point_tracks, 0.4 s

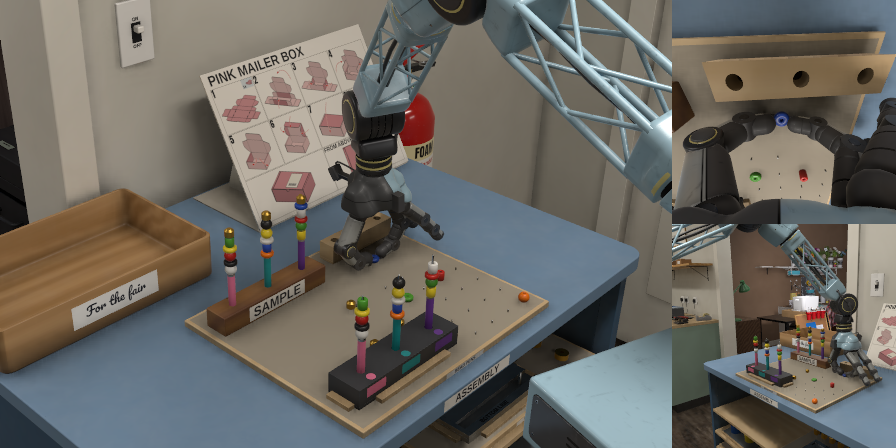R 68 60 1751, 3 85 52, 75 -37 55, 13, tips 0 -22 157, 30 122 159, 0 14 159, -30 122 159. Camera 919, 1 -87 -49
0: (373.4, 197.2, 1.688)
1: (367.3, 261.3, 1.741)
2: (381.4, 253.8, 1.760)
3: (0.000, -0.022, 0.157)
4: (0.030, 0.122, 0.159)
5: (0.000, 0.014, 0.159)
6: (-0.030, 0.122, 0.159)

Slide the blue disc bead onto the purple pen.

0: (373.5, 193.1, 1.685)
1: (370.3, 255.8, 1.741)
2: (378.7, 251.4, 1.753)
3: (0.000, -0.020, 0.157)
4: (0.030, 0.113, 0.166)
5: (0.000, 0.012, 0.159)
6: (-0.030, 0.114, 0.165)
